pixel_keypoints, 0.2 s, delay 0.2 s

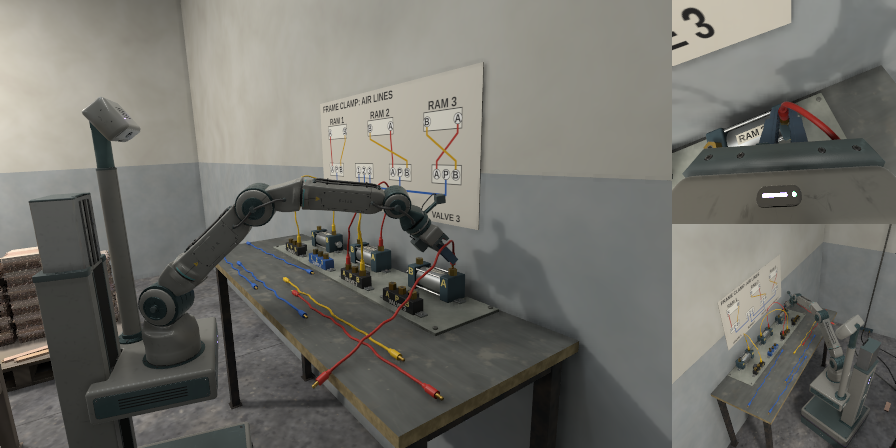R 308 91 1023, 70 66 28, 21 18 -96, 13. Base. Camera 429, -4 -98 -20

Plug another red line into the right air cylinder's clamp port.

R584509501610551495614554508
